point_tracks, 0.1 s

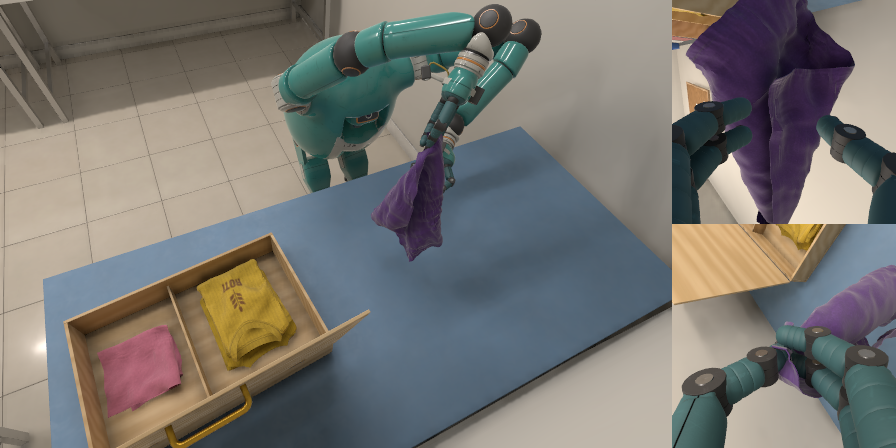R 189 -163 780, -42 86 28, 17 -23 96, 0, tips 0 0 141, 12 3 143, -12 5 146. L 244 -97 1041, -41 82 -40, 91 36 -20, 47, tips 0 33 145, 12 -31 146, -12 -31 146. Base. Camera 1030, 5 -57 -82
0: (458.8, 84.9, 0.746)
1: (429.0, 142.3, 0.770)
2: (428.4, 142.0, 0.790)
3: (0.000, 0.000, 0.141)
4: (0.012, 0.003, 0.143)
5: (-0.012, 0.005, 0.146)
10: (438.8, 153.7, 1.089)
11: (437.5, 191.1, 1.034)
12: (413.6, 182.7, 1.048)
13: (0.000, 0.033, 0.145)
14: (0.012, -0.031, 0.146)
15: (-0.012, -0.031, 0.146)
base: (0.000, 0.000, 0.000)

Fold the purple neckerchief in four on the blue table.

0: (458.8, 84.8, 0.747)
1: (429.0, 142.2, 0.770)
2: (428.3, 142.0, 0.790)
3: (0.000, 0.020, 0.127)
4: (0.012, -0.014, 0.134)
5: (-0.012, -0.014, 0.134)
10: (438.6, 154.1, 1.088)
11: (437.2, 191.7, 1.033)
12: (413.3, 183.3, 1.047)
13: (0.000, 0.032, 0.146)
14: (0.012, -0.032, 0.146)
15: (-0.012, -0.032, 0.147)
